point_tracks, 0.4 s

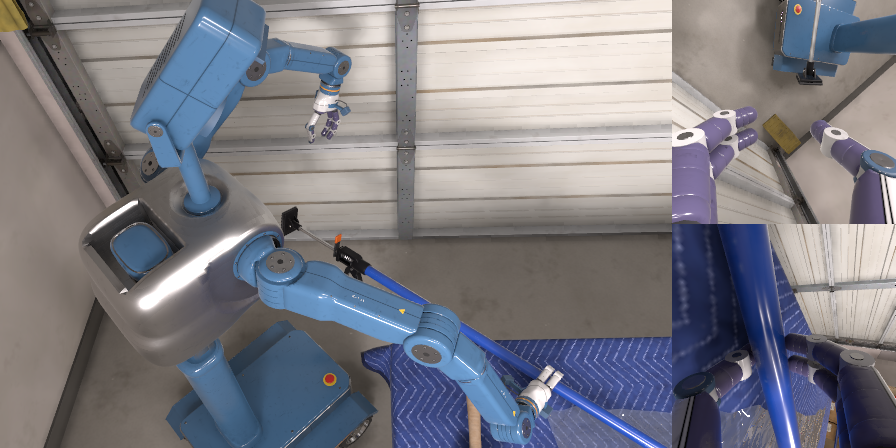R 532 382 1431, 64 -25 73, 27 -82 -51, 23, tips 0 -31 148, 12 8 142, -12 10 143. L -50 -269 1759, -20 78 59, -65 34 -68, 50, tips 0 34 146, 12 -33 147, -12 -33 147. Camera 2216, -9 -61 -78
0: (530.7, 400.4, 1.344)
1: (545.9, 383.3, 1.442)
2: (553.7, 371.6, 1.420)
3: (0.000, -0.031, 0.148)
4: (0.012, 0.008, 0.142)
5: (-0.012, 0.010, 0.143)
10: (326.2, 98.7, 1.688)
11: (310.8, 137.3, 1.735)
12: (326.1, 131.9, 1.782)
13: (0.000, 0.034, 0.146)
14: (0.012, -0.033, 0.147)
15: (-0.012, -0.033, 0.147)

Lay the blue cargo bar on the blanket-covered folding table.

0: (535.8, 390.5, 1.335)
1: (545.2, 382.4, 1.439)
2: (551.2, 373.9, 1.431)
3: (0.000, 0.003, 0.135)
4: (0.012, 0.003, 0.141)
5: (-0.012, 0.003, 0.141)
10: (324.9, 98.4, 1.688)
11: (309.6, 137.1, 1.735)
12: (325.1, 131.6, 1.783)
13: (0.000, 0.035, 0.146)
